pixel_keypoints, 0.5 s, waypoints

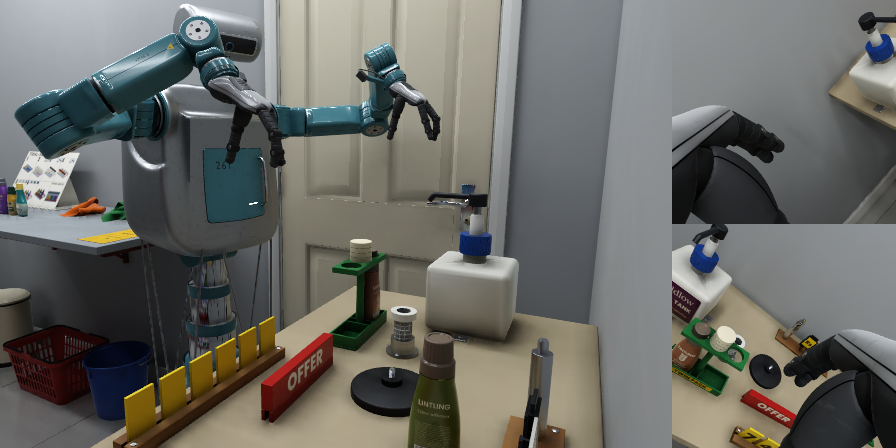R -141 -112 797, -1 99 17, 80 11 -59, 96, tips 15 -12 123, 21 106 124, 4 106 125. L 189 -225 1186, -1 99 17, -80 -11 59, 96, tips 15 12 123, 21 -106 124, 4 -106 125. Base. Camera 333, 1 -98 -17

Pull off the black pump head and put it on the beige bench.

R415292496395400497442403496 L576293497554366497595367497 B576425543
